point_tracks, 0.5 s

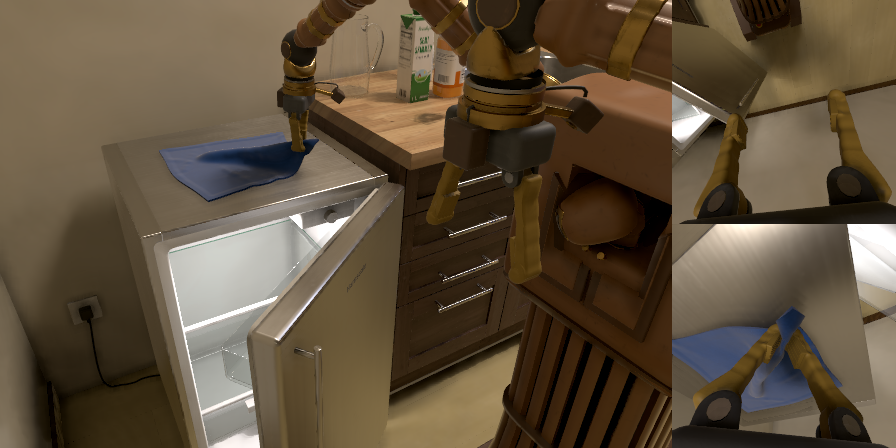R -82 -178 1129, -4 84 54, -24 52 -82, 4. L 138 13 485, 1 86 51, 49 44 -75, 100. Camera 1343, 0 -86 -51
0: (298.3, 90.5, 1.064)
1: (300.0, 141.1, 1.139)
2: (296.9, 145.3, 1.119)
10: (498.2, 114.9, 0.424)
11: (527.0, 268.0, 0.440)
12: (438.2, 209.9, 0.530)

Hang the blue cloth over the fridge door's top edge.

0: (287.7, 44.6, 0.926)
1: (287.1, 103.8, 1.006)
2: (283.2, 107.6, 0.991)
10: (498.5, 115.4, 0.424)
11: (527.0, 268.5, 0.440)
12: (438.2, 210.1, 0.530)
